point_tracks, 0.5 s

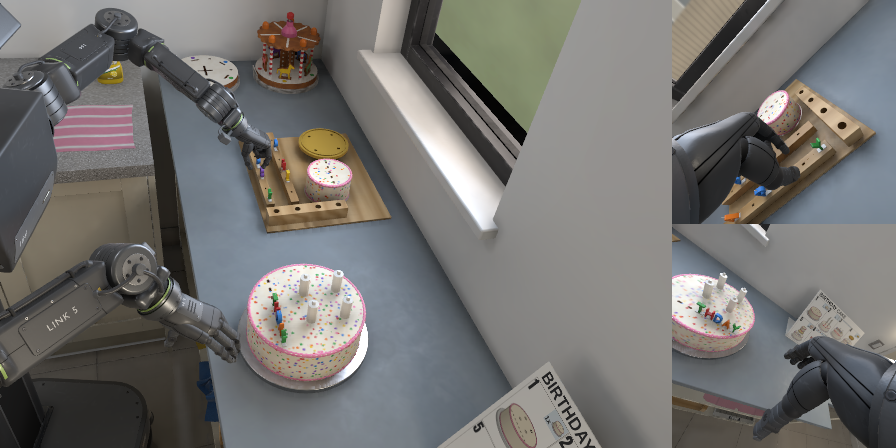R -209 187 920, -12 73 67, 99 8 10, 81, tips 13 -10 103, 18 89 104, 3 90 105, -11 90 102, -24 88 86. L -199 -148 1485, -11 74 66, -95 11 -28, 11, tips 13 -23 104, 13 -56 106, 5 -37 62, -8 -34 55, -18 -33 50. Base. Camera 1909, 12 -74 -67
0: (198.3, 292.4, 0.840)
1: (167.9, 341.0, 0.915)
2: (233.3, 344.8, 0.925)
3: (0.013, -0.010, 0.103)
4: (0.018, 0.089, 0.104)
5: (0.003, 0.090, 0.105)
6: (-0.011, 0.090, 0.102)
7: (-0.024, 0.088, 0.086)
10: (257.3, 123.7, 1.406)
11: (250.0, 164.8, 1.481)
12: (262.1, 163.9, 1.490)
13: (0.013, -0.023, 0.104)
14: (0.013, -0.056, 0.106)
15: (0.005, -0.037, 0.062)
16: (-0.008, -0.034, 0.055)
17: (-0.018, -0.033, 0.050)
base: (0.000, 0.000, 0.000)

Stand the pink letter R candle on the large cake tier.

0: (198.5, 292.5, 0.840)
1: (167.9, 341.0, 0.915)
2: (233.3, 344.8, 0.925)
10: (252.4, 94.7, 1.516)
11: (245.6, 134.1, 1.592)
12: (256.6, 133.4, 1.601)
14: (0.012, -0.055, 0.106)
15: (0.005, -0.036, 0.062)
